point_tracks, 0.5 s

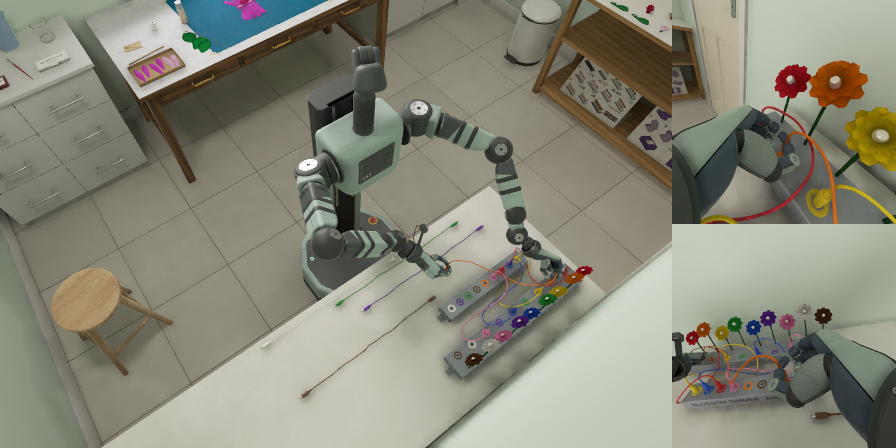R 368 138 1524, 86 6 52, 25 83 -50, 0, tips 14 30 90, 16 44 92, 5 38 55, -8 35 49. L 749 189 1611, 20 98 0, -96 20 -18, 0, tips 15 -31 90, 16 -45 92, 6 -38 53, -9 -36 47. Base. Camera 1570, -3 -50 -86
0: (420.5, 265.1, 1.462)
1: (447.6, 262.8, 1.529)
2: (449.9, 268.2, 1.519)
3: (0.014, 0.030, 0.090)
4: (0.016, 0.044, 0.092)
5: (0.005, 0.038, 0.055)
6: (-0.008, 0.035, 0.049)
10: (546.6, 244.0, 1.611)
11: (551.2, 278.9, 1.609)
12: (556.3, 277.7, 1.613)
13: (0.015, -0.031, 0.090)
14: (0.016, -0.045, 0.092)
15: (0.006, -0.038, 0.053)
16: (-0.009, -0.036, 0.047)
base: (0.000, 0.000, 0.000)

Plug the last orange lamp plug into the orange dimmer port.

0: (420.6, 265.1, 1.462)
1: (447.7, 262.9, 1.529)
2: (450.0, 268.3, 1.519)
3: (0.015, 0.033, 0.089)
4: (0.017, 0.040, 0.090)
6: (-0.009, 0.035, 0.049)
10: (546.3, 245.1, 1.616)
11: (550.7, 280.0, 1.614)
12: (555.8, 278.8, 1.618)
13: (0.016, -0.037, 0.088)
14: (0.018, -0.038, 0.088)
